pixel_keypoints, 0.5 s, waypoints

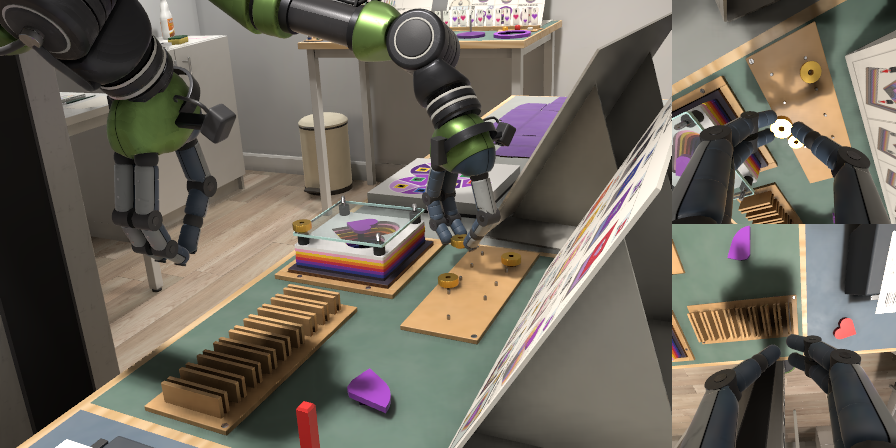R -141 16 669, 9 93 36, -49 35 -80, 7, tips 0 -13 145, 12 11 146, -12 11 146. L 156 14 929, 7 92 39, 52 31 -80, 15, tips 0 16 144, 12 -16 146, -12 -17 146. Base. Camera 414, -8 -93 -36

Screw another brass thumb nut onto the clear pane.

R319328500352516503330535498t500500500i500499500m500499500 L580301560589439566575434548t500492497i500507498m500507497 B500500500
